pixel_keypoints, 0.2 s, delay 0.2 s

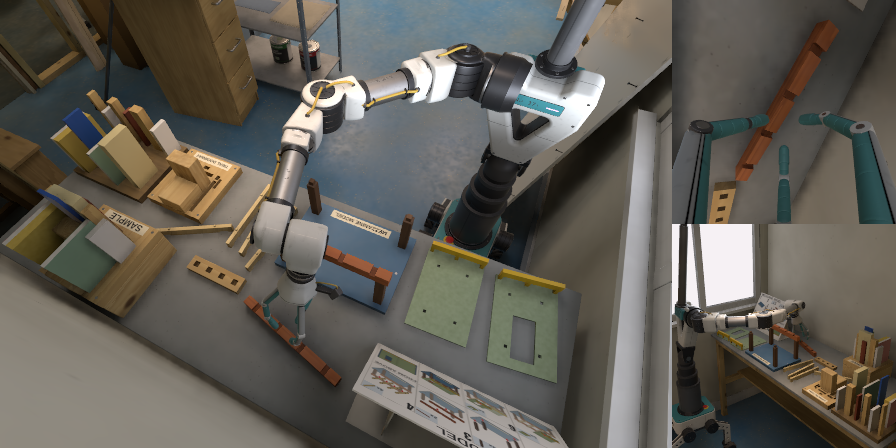R -113 249 845, -20 74 64, -61 42 -67, 48, tips 0 -30 199, 26 15 199, -27 15 200. Base. Camera 927, -5 -52 -85

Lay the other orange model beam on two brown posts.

R459615516461648511443671517t500500500i500499500m500499500 B500500500
